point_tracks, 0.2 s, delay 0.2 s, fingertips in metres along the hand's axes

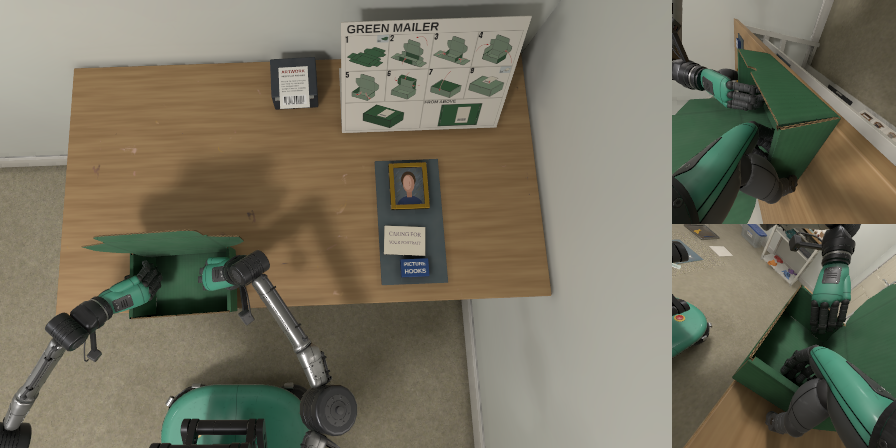R -271 147 1099, 5 17 98, -100 8 3, 58, tips 15 10 124, 20 83 125, 5 83 125, -12 83 121, -27 85 109. L -482 127 1087, -17 -51 84, -99 8 -15, 29, tips 15 -27 125, 21 -75 125, 4 -68 126, -13 -63 121, -27 -65 109. Base. Camera 1928, 0 -18 -98
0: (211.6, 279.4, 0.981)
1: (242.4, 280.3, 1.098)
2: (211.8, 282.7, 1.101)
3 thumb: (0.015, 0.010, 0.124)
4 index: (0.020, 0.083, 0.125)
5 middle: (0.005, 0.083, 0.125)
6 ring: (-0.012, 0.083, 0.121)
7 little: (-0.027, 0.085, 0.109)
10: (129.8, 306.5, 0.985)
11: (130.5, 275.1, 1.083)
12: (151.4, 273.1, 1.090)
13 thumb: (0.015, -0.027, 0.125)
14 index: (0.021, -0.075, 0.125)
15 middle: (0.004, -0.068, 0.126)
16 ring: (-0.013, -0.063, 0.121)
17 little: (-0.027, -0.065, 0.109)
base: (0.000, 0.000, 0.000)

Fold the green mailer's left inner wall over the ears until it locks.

0: (213.6, 279.5, 0.998)
1: (245.4, 280.6, 1.113)
2: (215.5, 283.1, 1.119)
4 index: (0.021, 0.085, 0.125)
5 middle: (0.004, 0.082, 0.127)
7 little: (-0.027, 0.086, 0.109)
10: (130.3, 305.4, 0.988)
11: (136.3, 273.8, 1.088)
12: (146.3, 272.8, 1.091)
13 thumb: (0.018, -0.061, 0.111)
14 index: (0.021, -0.058, 0.121)
15 middle: (0.004, -0.058, 0.121)
16 ring: (-0.013, -0.068, 0.121)
17 little: (-0.027, -0.069, 0.109)
